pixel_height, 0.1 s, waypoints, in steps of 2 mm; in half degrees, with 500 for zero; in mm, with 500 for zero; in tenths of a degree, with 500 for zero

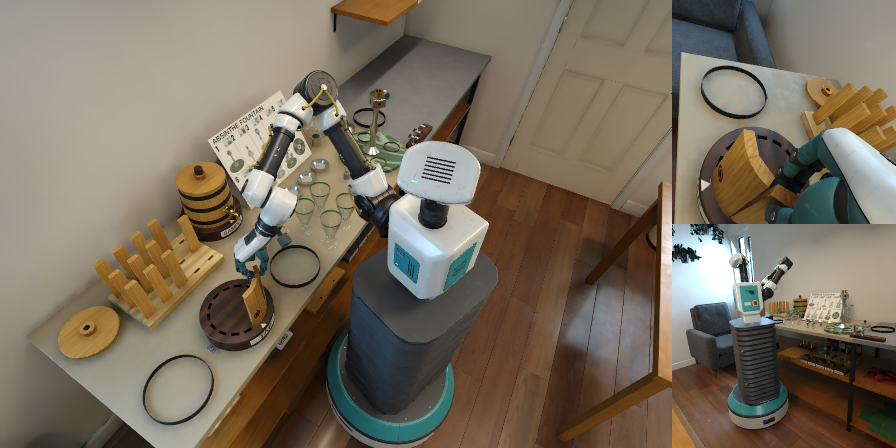R -193 859 600, 10 99 -9, -93 6 -35, 9, tips 16 33 125, 22 58 125, 5 58 126, -10 40 66, -22 39 60. Base. Camera 1857, 2 74 68, 100 -3 0

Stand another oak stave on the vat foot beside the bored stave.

R255274496500500498491t500511497i499494498m499496499l500500499 B500500500
